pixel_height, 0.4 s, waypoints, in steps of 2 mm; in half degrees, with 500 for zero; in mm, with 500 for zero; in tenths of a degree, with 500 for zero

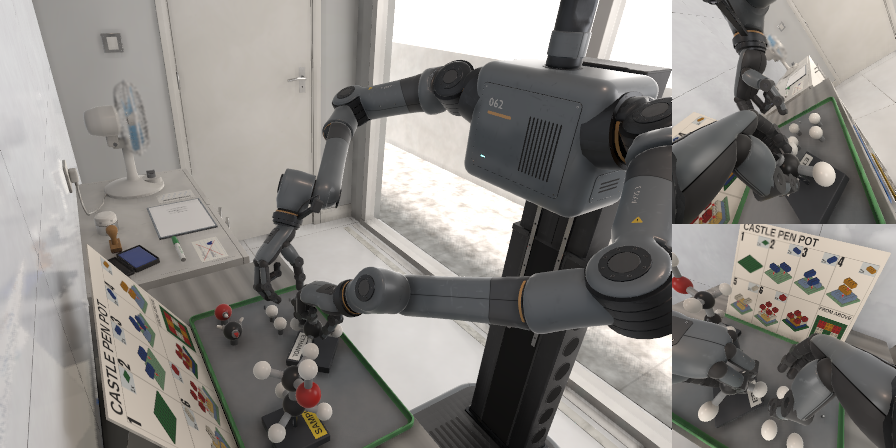R -93 559 750, 34 90 -27, -83 16 -53, 40, tips 17 18 123, 26 75 125, 6 75 125, -13 40 67. L -33 592 689, -24 96 14, 75 27 -61, 33, tips 14 -17 124, 25 -65 125, 6 -67 125, -14 -42 56. Base. Camera 1481, 1 47 88, 100 -2 0

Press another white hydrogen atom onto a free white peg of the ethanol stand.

R293288456505498536501t500500500i500500500r500500499 L314322444500500500506t500503499i501493500m500494500r500500502 B500500500
